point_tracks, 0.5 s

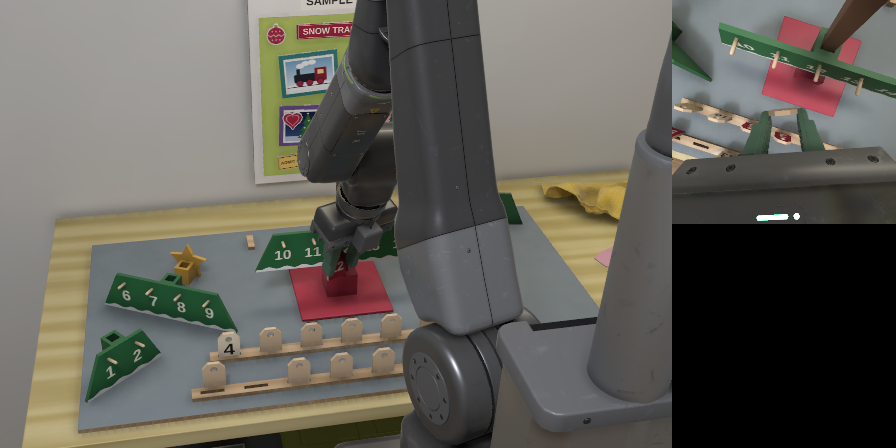R 6 56 1258, -20 66 73, 83 -28 48, 30. Base. Camera 838, 1 -85 -53
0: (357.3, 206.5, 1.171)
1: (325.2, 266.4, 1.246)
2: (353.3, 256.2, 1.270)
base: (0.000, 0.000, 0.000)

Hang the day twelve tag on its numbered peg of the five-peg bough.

0: (355.7, 198.0, 1.194)
1: (340.8, 251.3, 1.284)
2: (353.8, 250.0, 1.288)
